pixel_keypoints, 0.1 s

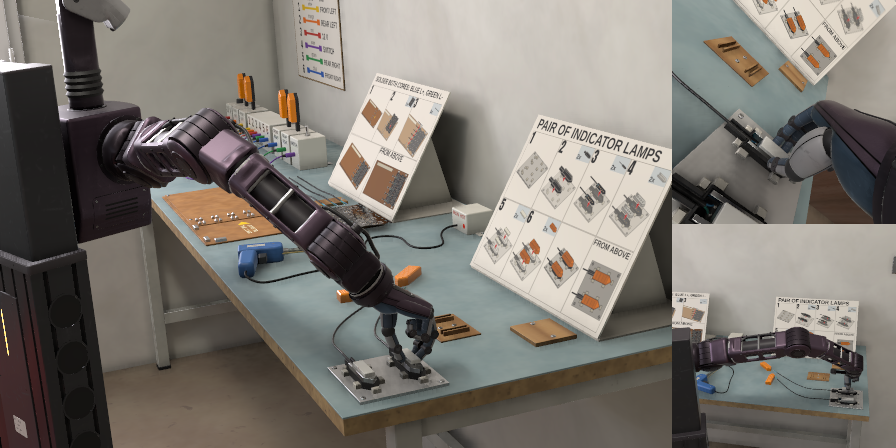R 105 182 1516, 10 96 27, 93 -20 33, 12, tips 12 26 104, 20 50 105, 5 49 105, -9 36 47, -19 35 43. Base. Camera 615, -7 -96 -26

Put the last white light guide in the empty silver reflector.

R565568500561691499585682501t500496500i500504500m500505500r500499500l500500500 B500500500
